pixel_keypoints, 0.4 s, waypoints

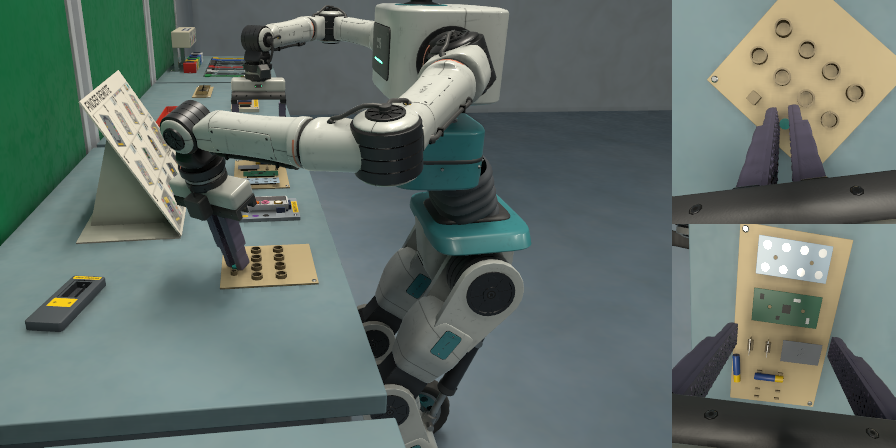R -193 -200 1498, -2 93 37, -99 3 -14, 98. L -168 60 1000, 16 77 62, 85 21 -48, 11. Base. Camera 1252, 2 -93 -37

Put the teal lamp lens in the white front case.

R422310500 L379453496406540497395535495 B500500500
